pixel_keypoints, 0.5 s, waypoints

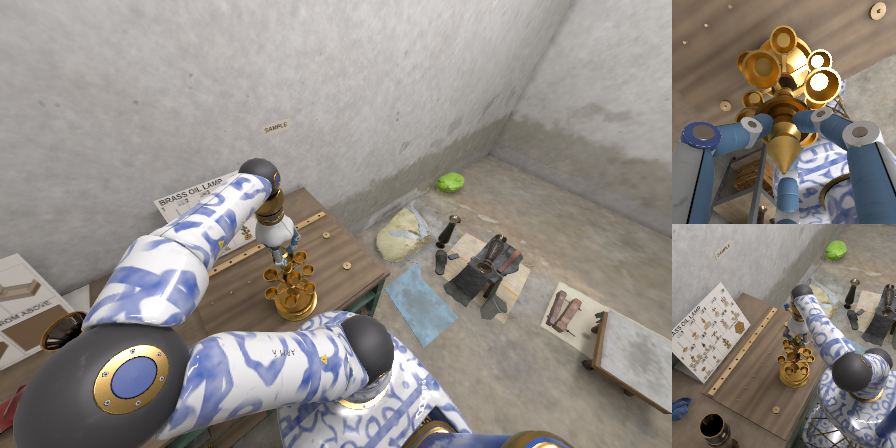R -144 83 614, 0 67 75, 92 30 -26, 20, tips 0 -19 145, 18 7 145, -12 12 145. Base. Camera 826, 0 -66 -75

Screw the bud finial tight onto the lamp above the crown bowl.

R437499500437539502453548498t500494500i504502501m495501500
